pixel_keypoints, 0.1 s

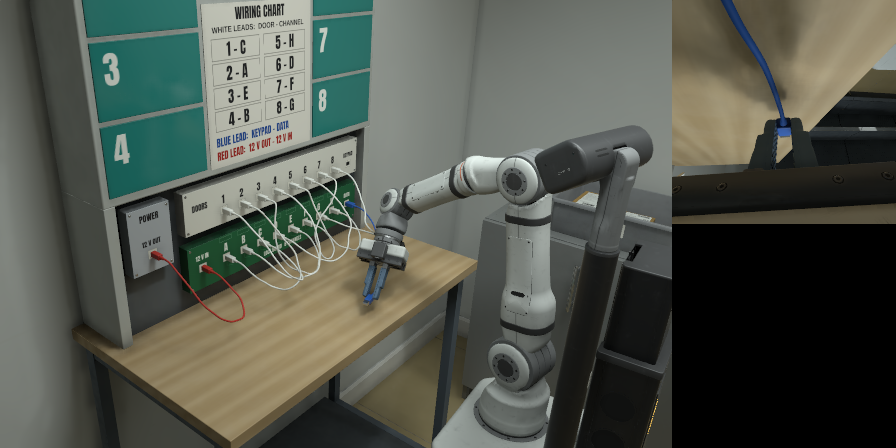R 83 161 1437, -30 92 -25, 90 19 -38, 14. Base. Camera 774, 2 -91 -41

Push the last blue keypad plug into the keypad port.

R555500495533567498540571500 B500500500
